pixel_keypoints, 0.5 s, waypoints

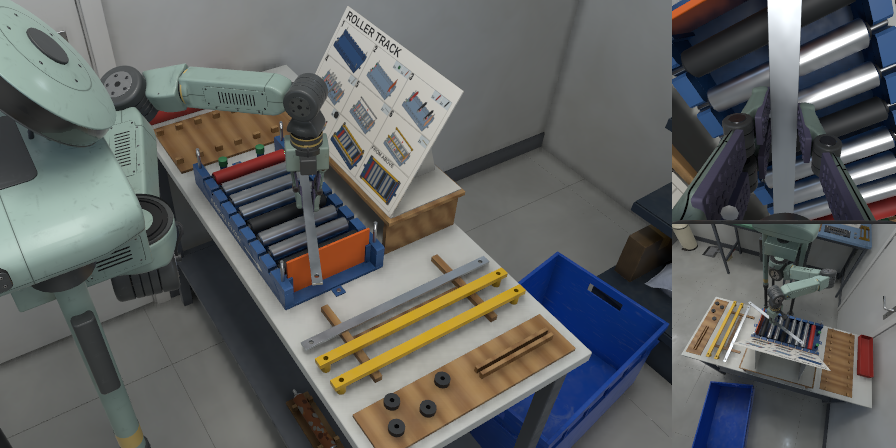R -60 -52 1407, -2 73 68, -99 6 -10, 19. Base. Camera 1076, 1 -73 -68

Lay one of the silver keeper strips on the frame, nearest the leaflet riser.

R478341573484404571472411567 B500500500
